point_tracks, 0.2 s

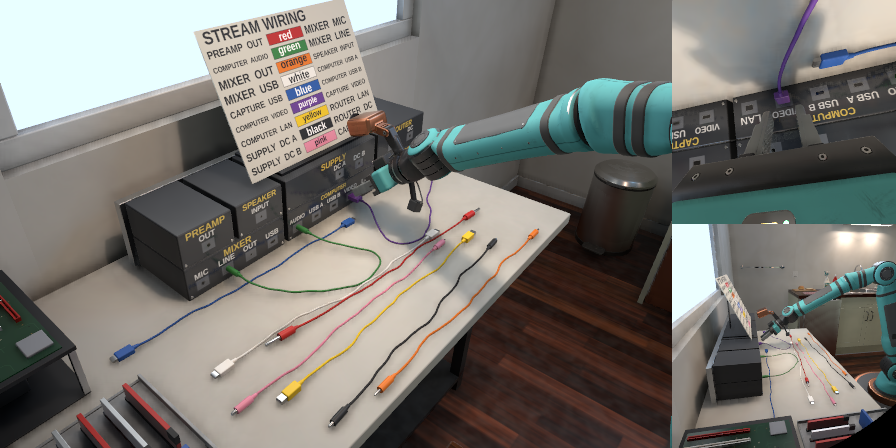R 64 -85 1236, -59 25 77, -65 42 -64, 32. Camera 677, 0 -83 -56
0: (397.5, 170.0, 1.144)
1: (369.0, 182.5, 1.252)
2: (355.5, 190.9, 1.219)

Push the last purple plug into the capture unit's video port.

0: (408.6, 163.2, 1.145)
1: (374.8, 178.0, 1.246)
2: (363.7, 187.9, 1.207)
